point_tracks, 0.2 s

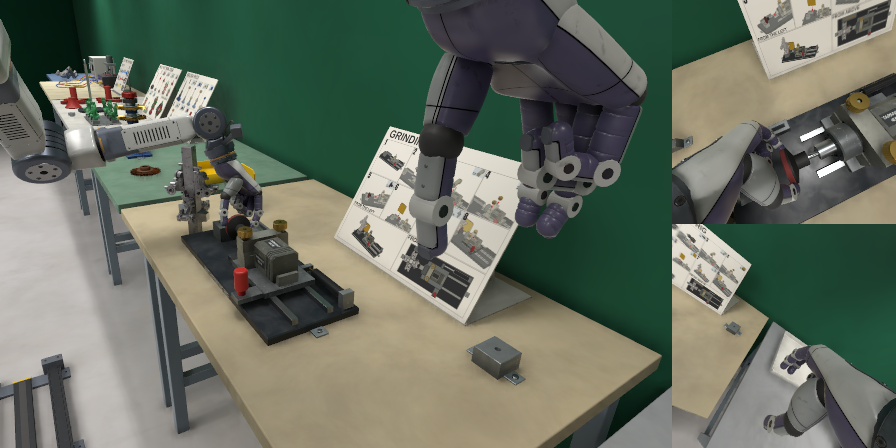R 92 -1 272, -3 92 38, 87 -16 46, 71, tips 15 4 124, 23 90 126, 6 90 125, -10 41 66, -22 39 59. L -214 -1 1007, -16 98 -14, -76 -21 -62, 31, tips 14 -15 124, 15 -78 125, 6 -45 63, -10 -43 56, -22 -41 51. Base. Camera 466, 4 -92 -38
0: (529.7, -4.9, 0.226)
1: (430.3, 233.5, 0.251)
2: (541.0, 209.5, 0.293)
3: (0.015, 0.004, 0.124)
4: (0.023, 0.090, 0.126)
5: (0.006, 0.090, 0.125)
6: (-0.010, 0.041, 0.066)
7: (-0.022, 0.039, 0.059)
10: (247.8, 169.8, 1.023)
11: (226.9, 219.9, 0.991)
12: (247.6, 224.9, 1.023)
13: (0.014, -0.015, 0.124)
14: (0.015, -0.078, 0.125)
15: (0.006, -0.045, 0.063)
16: (-0.010, -0.043, 0.056)
17: (-0.022, -0.041, 0.051)
base: (0.000, 0.000, 0.000)

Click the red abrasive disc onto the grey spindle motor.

0: (529.9, -4.8, 0.226)
1: (430.3, 233.7, 0.251)
2: (541.3, 209.6, 0.293)
4: (0.023, 0.089, 0.126)
5: (0.006, 0.089, 0.125)
6: (-0.010, 0.041, 0.065)
7: (-0.021, 0.039, 0.059)
10: (248.8, 170.5, 1.018)
11: (231.0, 221.7, 0.991)
12: (245.5, 225.2, 1.013)
13: (0.016, -0.047, 0.116)
14: (0.019, -0.046, 0.116)
17: (-0.021, -0.041, 0.052)
